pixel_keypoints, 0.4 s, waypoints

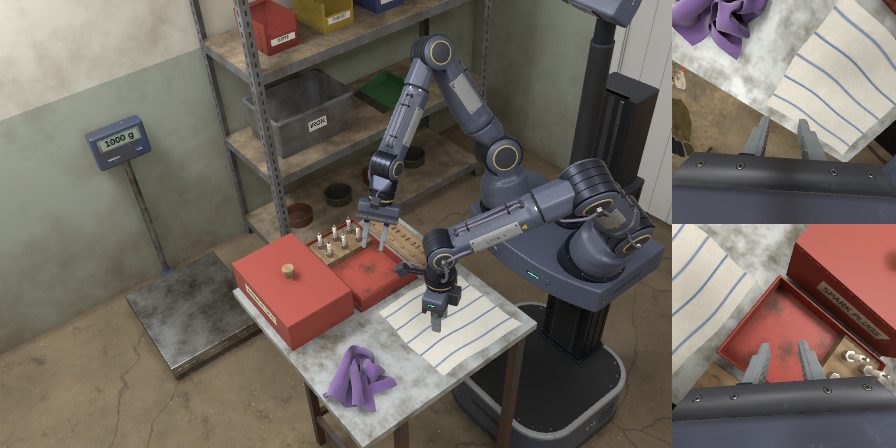R 101 55 1745, -14 93 34, -98 -19 11, 36. L 239 221 1476, 10 75 65, 43 -62 66, 36. Base. Camera 1301, -9 -75 -65

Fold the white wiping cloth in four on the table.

R542507451552562470532568459 L606634522614675517597695525 B500500500
